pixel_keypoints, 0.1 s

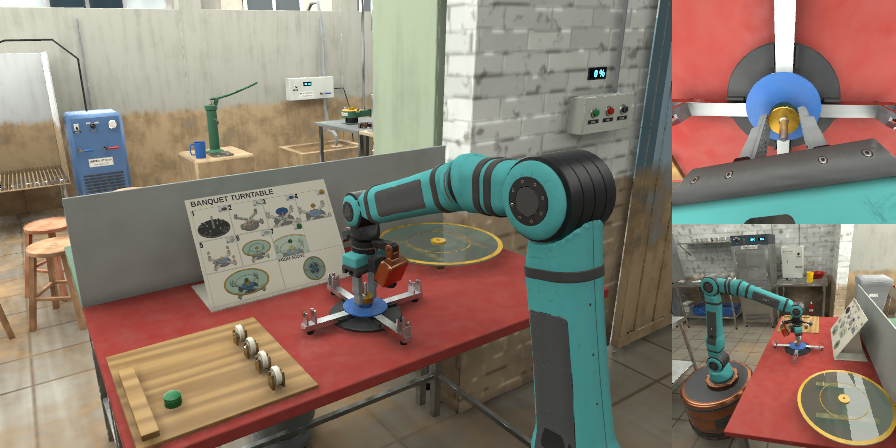R 72 177 1319, 3 95 30, 72 -23 66, 39. Camera 626, -3 -95 -30

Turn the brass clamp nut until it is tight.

R528537500521611502535601498
